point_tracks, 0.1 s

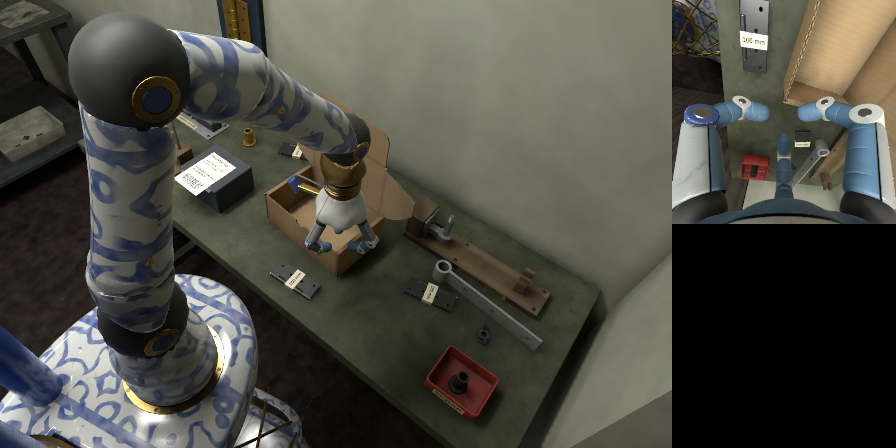R 6 36 856, -3 63 78, 84 -41 36, 35, tips 0 -26 132, 22 13 132, -22 13 132. Base. Camera 810, 4 -63 -78
0: (340.7, 199.2, 0.762)
1: (325.8, 248.6, 0.846)
2: (350.7, 236.0, 0.866)
3: (0.000, -0.026, 0.132)
4: (0.022, 0.013, 0.132)
5: (-0.022, 0.013, 0.132)
base: (0.000, 0.000, 0.000)

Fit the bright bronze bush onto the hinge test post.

0: (318.9, 177.1, 0.780)
1: (306.2, 228.0, 0.863)
2: (330.4, 215.4, 0.884)
4: (0.022, 0.012, 0.132)
5: (-0.023, 0.013, 0.132)
